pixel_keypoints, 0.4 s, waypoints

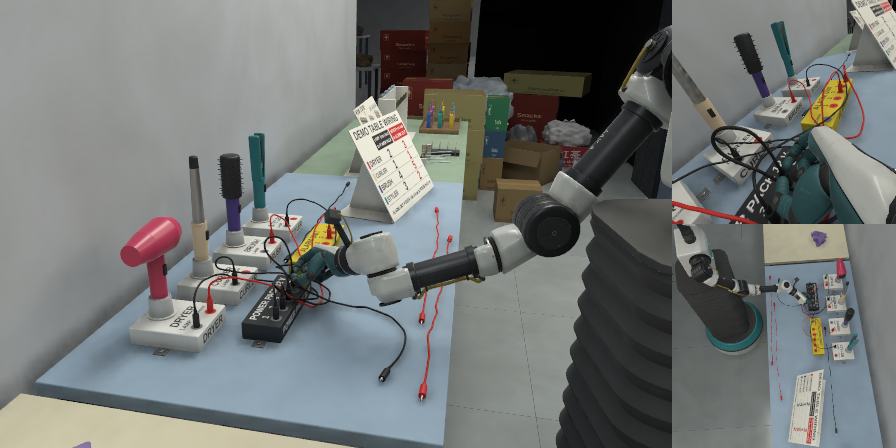R -95 113 1195, -81 56 19, -3 -36 93, 2, tips 18 34 106, 19 57 108, 7 45 62, -10 43 55, -22 42 51. Base. Camera 1379, 0 -94 -34

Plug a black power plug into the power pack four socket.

R500537504455587507454582502t500509496i501492496m500500500r500499500l500500500 B500500500
